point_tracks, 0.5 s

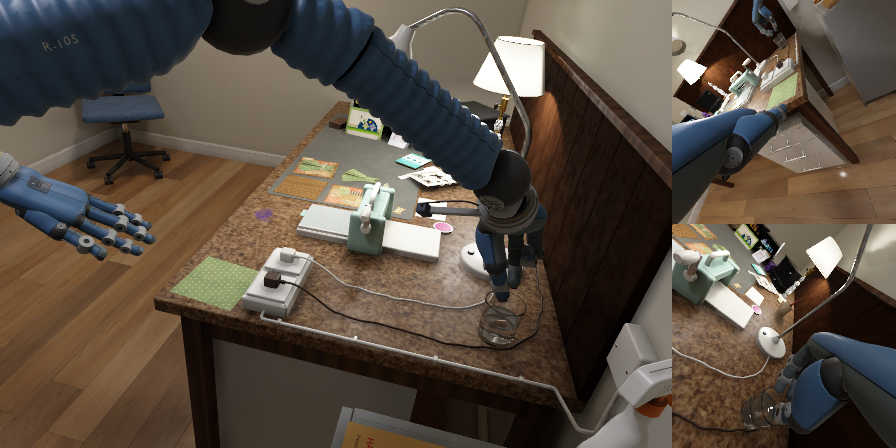R 325 114 900, 19 88 43, 44 -47 77, 19, tips 26 52 198, 42 98 200, 11 97 199, -18 64 106. L -604 72 1066, -9 74 66, -99 2 -16, 43, tips 92 -165 118, 46 -224 160, 8 -245 162, -30 -231 155. Camera 1428, 8 -86 -51
0: (500.6, 227.1, 0.848)
1: (501.2, 287.5, 0.884)
2: (504.5, 276.0, 0.915)
3: (0.026, 0.052, 0.198)
4: (0.042, 0.098, 0.200)
5: (0.011, 0.097, 0.199)
6: (-0.018, 0.064, 0.106)
10: (55.7, 214.9, 0.986)
11: (56.8, 254.9, 1.060)
12: (86.5, 254.0, 1.071)
13: (0.092, -0.165, 0.118)
14: (0.046, -0.224, 0.160)
15: (0.008, -0.245, 0.162)
16: (-0.030, -0.231, 0.155)

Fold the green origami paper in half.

0: (441.6, 206.7, 0.827)
1: (451.1, 268.0, 0.864)
2: (448.6, 256.4, 0.898)
3: (0.026, 0.053, 0.198)
4: (0.042, 0.097, 0.200)
5: (0.011, 0.098, 0.199)
10: (55.2, 214.7, 0.986)
11: (56.4, 254.8, 1.060)
12: (86.1, 253.8, 1.070)
13: (0.092, -0.165, 0.119)
14: (0.047, -0.229, 0.154)
